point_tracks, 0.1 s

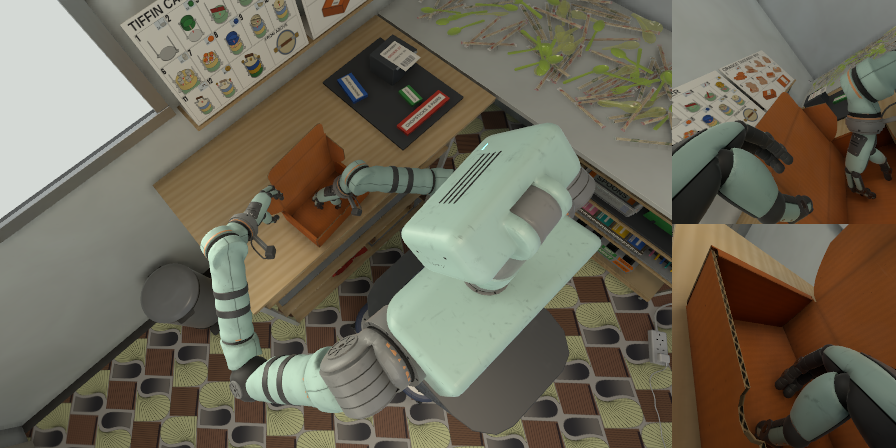R -22 -55 1082, 9 35 93, -99 -8 12, 35, tips 12 15 105, 17 62 106, 4 63 105. L -145 -41 866, 31 2 95, -13 99 2, 36, tips 13 -15 104, 18 -63 105, 4 -64 105. Base. Camera 1764, -9 -35 -93
0: (323.3, 188.1, 0.970)
1: (336.9, 206.0, 1.079)
2: (319.1, 204.7, 1.085)
3: (0.012, 0.015, 0.105)
4: (0.017, 0.062, 0.106)
5: (0.004, 0.063, 0.105)
10: (250.3, 202.5, 0.752)
11: (274.9, 217.5, 0.866)
12: (277.8, 195.1, 0.865)
13: (0.013, -0.015, 0.104)
14: (0.018, -0.063, 0.105)
15: (0.004, -0.064, 0.105)
base: (0.000, 0.000, 0.000)

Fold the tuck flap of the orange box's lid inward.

0: (324.0, 189.1, 0.979)
1: (337.6, 206.7, 1.087)
2: (319.7, 205.4, 1.094)
3: (0.013, 0.015, 0.104)
4: (0.017, 0.065, 0.106)
5: (0.004, 0.064, 0.105)
10: (239.1, 195.8, 0.745)
11: (272.2, 206.3, 0.856)
12: (269.7, 183.3, 0.853)
13: (0.013, -0.016, 0.104)
14: (0.017, -0.063, 0.105)
